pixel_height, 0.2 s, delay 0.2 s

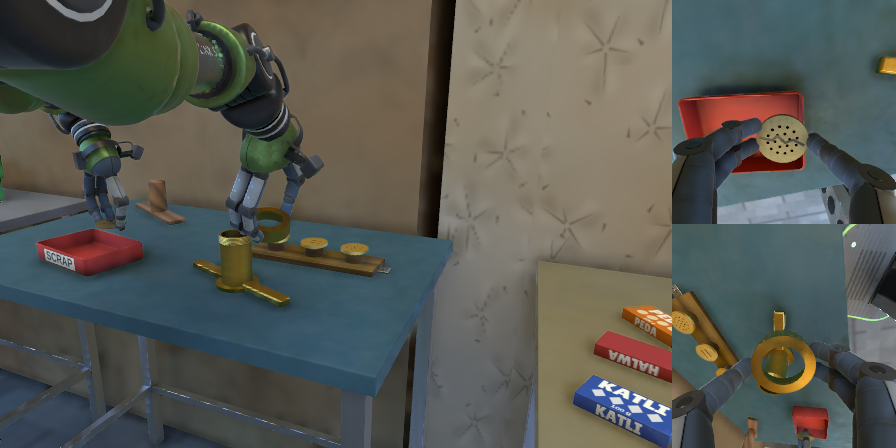R -94 180 647, -10 95 29, -57 19 -80, 54, tips 0 -38 145, 12 33 146, -12 34 146. L -418 240 854, 4 100 6, 76 1 -65, 45, tips 0 31 145, 12 -30 146, -12 -32 147. Base. Camera 328, 0 28 96, 100 -1 0

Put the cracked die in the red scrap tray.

R267218149500500500485t500518497i500485497m500485497 L091243029500491501485t500484496i500512497m500514497 B500500500
